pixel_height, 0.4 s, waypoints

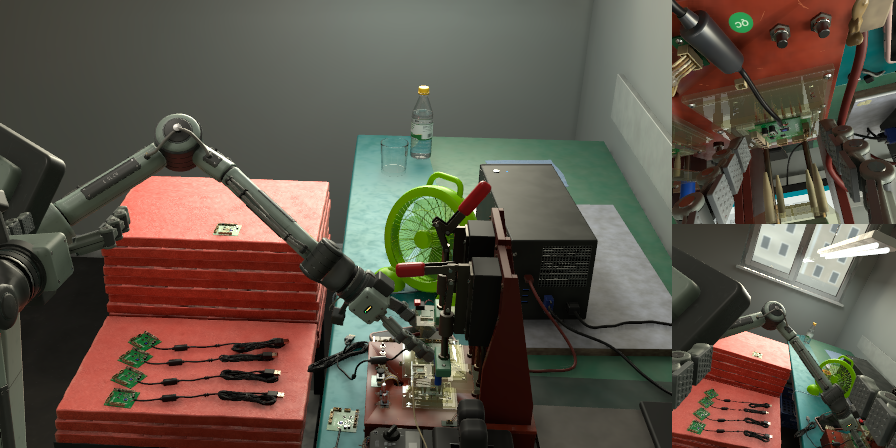R -322 479 977, 13 7 99, 98 -13 -12, 116. L 164 883 1302, 77 64 -5, 7 0 100, 66. Camera 1186, 0 45 89, 100 0 0

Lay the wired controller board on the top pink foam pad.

R075216707 L425340303500500500464
